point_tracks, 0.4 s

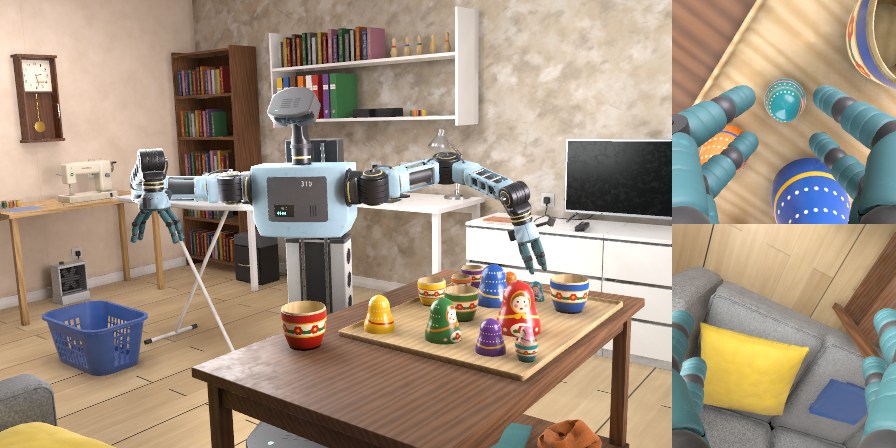R -515 38 1922, 3 98 17, 97 1 -25, 112, tips 19 -66 131, 19 66 131, -19 66 131, -19 -66 131. L 587 122 1962, 32 94 13, -9 17 -98, 36, tips 19 26 132, 19 -26 131, -19 -27 132, -19 26 132. Base. Camera 1339, -3 -99 -17
0: (153.0, 195.0, 1.901)
1: (135.9, 236.0, 1.938)
2: (177.2, 236.7, 1.906)
3: (0.019, -0.066, 0.131)
4: (0.019, 0.066, 0.131)
5: (-0.019, 0.066, 0.131)
6: (-0.019, -0.066, 0.131)
10: (523.1, 226.1, 1.946)
11: (536.6, 266.6, 1.935)
12: (532.7, 262.1, 1.990)
13: (0.019, 0.026, 0.132)
14: (0.019, -0.026, 0.131)
15: (-0.019, -0.027, 0.132)
16: (-0.019, 0.026, 0.132)
base: (0.000, 0.000, 0.000)

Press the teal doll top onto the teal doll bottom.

0: (153.1, 194.9, 1.901)
1: (136.0, 235.9, 1.938)
2: (177.2, 236.6, 1.906)
10: (523.1, 242.4, 1.953)
11: (536.5, 282.9, 1.942)
12: (532.7, 278.0, 1.997)
14: (0.019, -0.027, 0.131)
15: (-0.019, -0.026, 0.132)
